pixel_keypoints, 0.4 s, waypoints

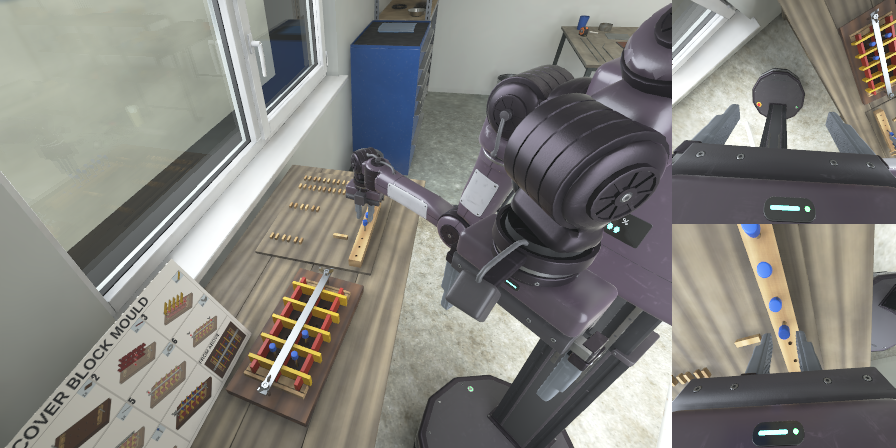R 94 -26 1145, 5 75 66, 88 27 -38, 29. L 164 116 359, 6 75 66, -55 -53 65, 110. Base. Camera 854, -5 -75 -66

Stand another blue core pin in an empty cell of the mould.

R528445507521487506535493507 L695549499610604500717747500 B500500500
